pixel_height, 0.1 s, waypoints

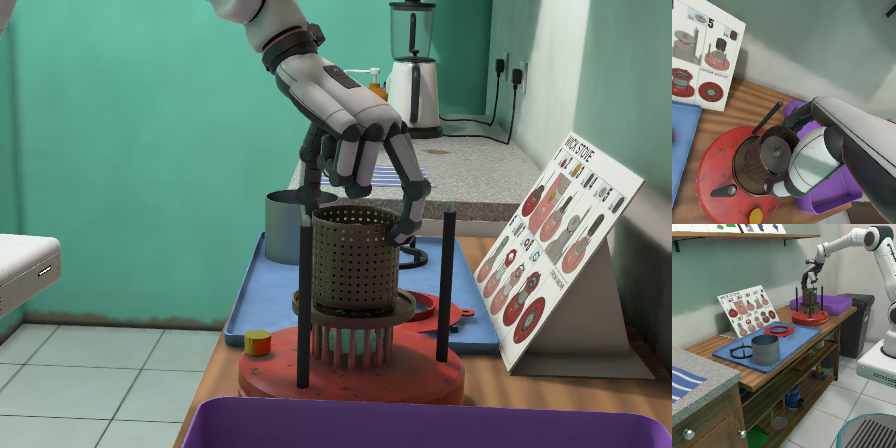R 30 267 1114, 0 100 0, 86 0 -50, 96, tips 21 8 177, 34 126 178, 9 126 178, -14 61 80, -31 60 72. Camera 492, 1 24 97, 100 -3 0

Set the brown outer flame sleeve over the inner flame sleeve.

R354228215500500500485t501531498i499486500m500482498r500500500l501500500
